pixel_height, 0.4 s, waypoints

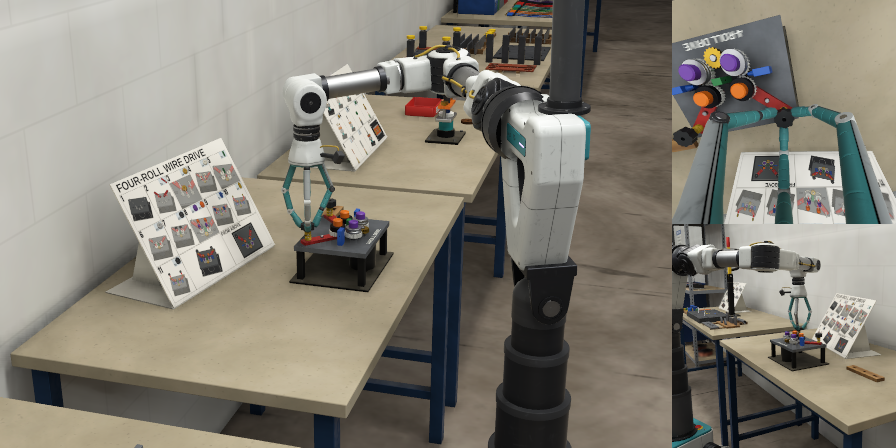R -69 789 2117, 0 100 0, -86 0 -52, 24, tips 0 -18 199, 16 9 199, -16 9 199. Base. Camera 927, 0 35 94, 100 1 0

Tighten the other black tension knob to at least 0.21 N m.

R307223138500449500504t500498500i503502500m498501500 B500500500
